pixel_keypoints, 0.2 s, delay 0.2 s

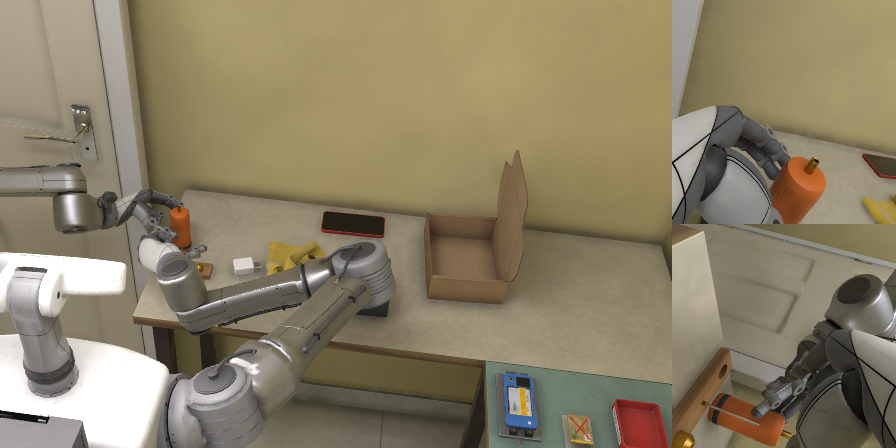R -341 46 1670, 24 -27 93, -96 -23 18, 72, tips 9 -9 133, 16 111 135, 6 47 81, -11 43 71. L -357 -4 1766, 83 47 31, -8 64 -76, 52, tips 13 -17 134, 26 -85 136, 7 -85 136, -11 -44 71. Base. Camera 1241, 6 -76 -65

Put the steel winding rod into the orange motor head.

R313565506354540505326528503t503519498i500484501m500500500r500500500 L293458500339506506344487493t502489501i500507500m500511500r500500500
